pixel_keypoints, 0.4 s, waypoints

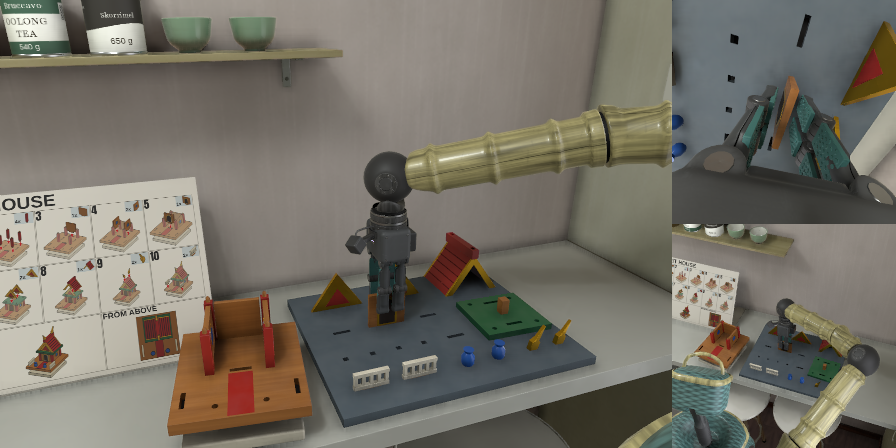R 93 137 927, 1 93 36, -29 -34 90, 27. Camera 535, -2 -93 -36

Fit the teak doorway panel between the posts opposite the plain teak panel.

R550521500554618500544600500
